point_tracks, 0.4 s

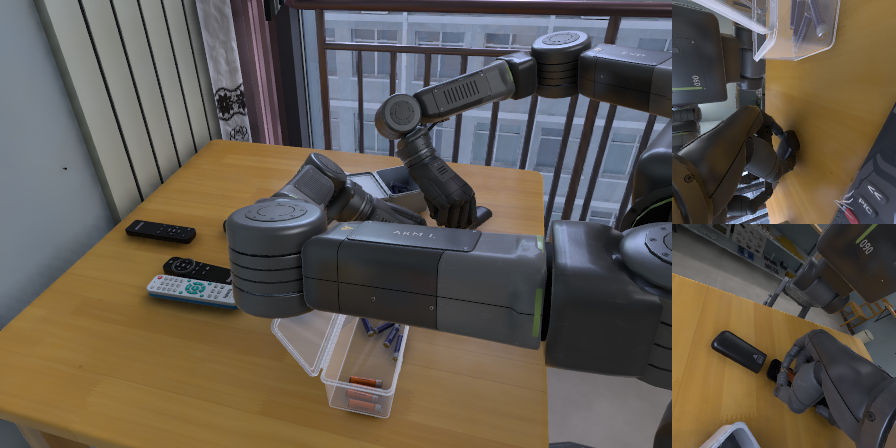R 207 8 933, 10 83 55, 69 34 -64, 0, tips 18 34 106, 19 55 108, 7 44 67, -10 42 60, -22 40 54. L 134 58 879, 50 34 79, -69 -39 61, 17, tips 13 -26 123, 14 -70 125, 7 -45 62, -10 -43 55, -22 -42 51. Base. Camera 573, -5 -82 -58
0: (451.5, 168.3, 0.867)
1: (445.4, 225.5, 0.939)
2: (454.7, 229.4, 0.926)
3: (0.018, 0.034, 0.106)
4: (0.019, 0.055, 0.108)
5: (0.007, 0.044, 0.067)
6: (-0.010, 0.042, 0.060)
7: (-0.022, 0.040, 0.054)
10: (383.4, 234.1, 0.784)
11: (405.5, 252.4, 0.890)
12: (422.5, 261.8, 0.867)
13: (0.013, -0.026, 0.123)
14: (0.014, -0.070, 0.125)
15: (0.007, -0.045, 0.062)
16: (-0.010, -0.043, 0.055)
17: (-0.022, -0.042, 0.051)
base: (0.000, 0.000, 0.000)

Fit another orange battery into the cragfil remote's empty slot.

0: (451.2, 171.5, 0.871)
1: (445.2, 228.3, 0.944)
2: (454.3, 232.1, 0.931)
3: (0.018, 0.036, 0.105)
4: (0.019, 0.051, 0.106)
5: (0.007, 0.044, 0.066)
7: (-0.021, 0.041, 0.053)
10: (384.7, 236.7, 0.788)
11: (409.8, 256.7, 0.889)
12: (419.8, 262.3, 0.876)
13: (0.021, -0.064, 0.106)
14: (0.022, -0.029, 0.106)
15: (0.007, -0.044, 0.063)
